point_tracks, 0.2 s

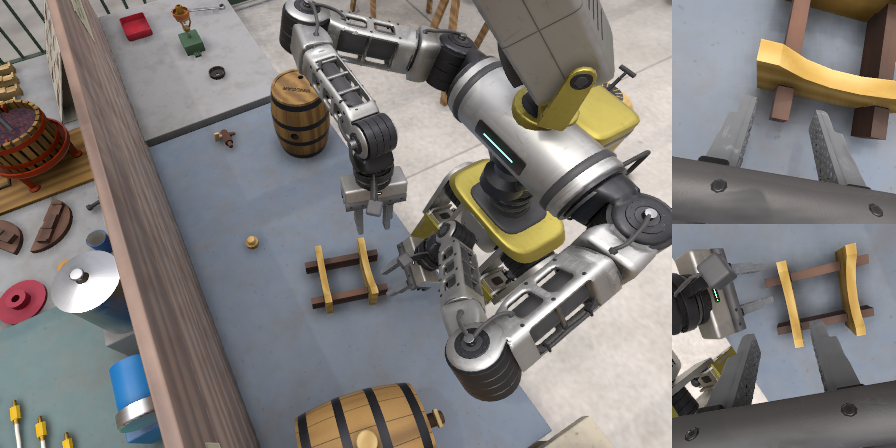R 73 1 760, 7 67 74, -98 18 -7, 42. L 128 137 917, -55 51 66, -20 -85 49, 45. Base. Camera 1708, -1 -50 -86
0: (372.2, 177.9, 0.671)
1: (387.4, 220.7, 0.763)
2: (356.7, 226.6, 0.758)
10: (423.9, 257.7, 0.838)
11: (384.9, 268.1, 0.934)
12: (392.2, 293.3, 0.901)
base: (0.000, 0.000, 0.000)

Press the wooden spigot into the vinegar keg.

0: (372.2, 178.0, 0.671)
1: (387.4, 220.8, 0.763)
2: (356.7, 226.7, 0.758)
10: (423.9, 257.8, 0.838)
11: (385.0, 268.1, 0.934)
12: (392.2, 293.3, 0.902)
